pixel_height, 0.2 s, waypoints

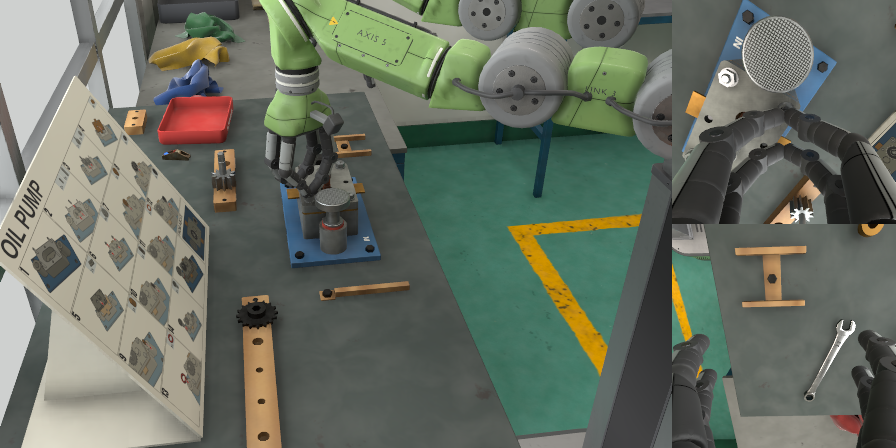R -17 494 1274, 0 100 0, -99 0 -13, 126, tips 18 -74 147, 18 74 146, -18 74 147, -18 -75 147. L -58 513 913, 0 100 0, -80 0 -60, 0, tips 19 7 146, 18 -7 146, -18 -5 146, -18 6 146. Base. Camera 606, -1 54 84, 100 2 0

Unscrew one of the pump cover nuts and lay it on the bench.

R330079111t500500499i500500500m500501500r500500500 L297185090500449500500t500478488i500530481m500531480r500470481 B500500500
